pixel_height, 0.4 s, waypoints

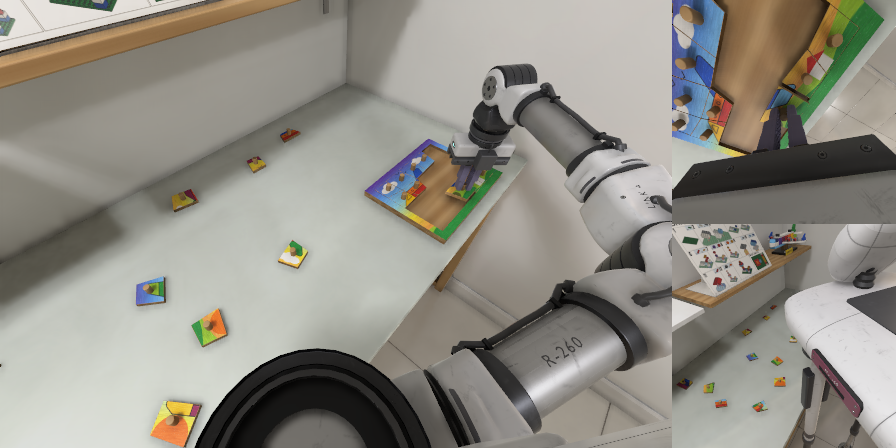R 292 461 494, 0 100 0, 100 0 -1, 11. Base. Camera 508, 0 77 63, 100 0 0

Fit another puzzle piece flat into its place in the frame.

R462188033500500500489 B500500500
